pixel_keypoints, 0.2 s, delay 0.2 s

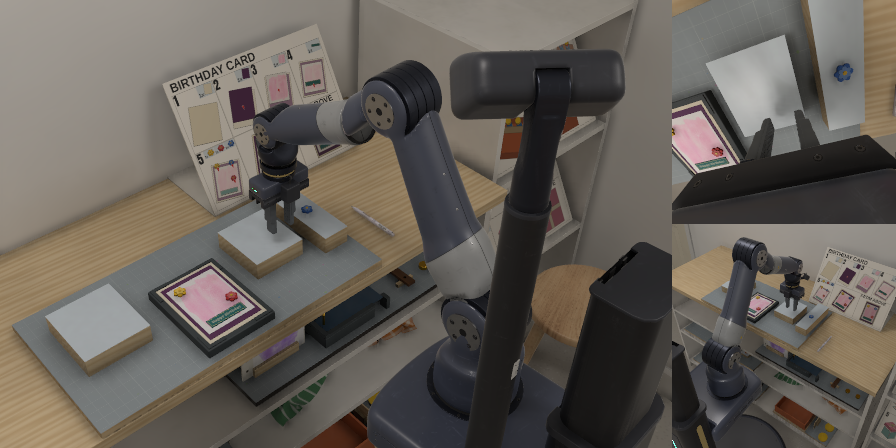R -109 -4 1660, -1 77 64, 75 -42 52, 32. Base. Camera 1152, 0 -77 -64

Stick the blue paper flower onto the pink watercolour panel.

R469384540460464539479449538 B500500500
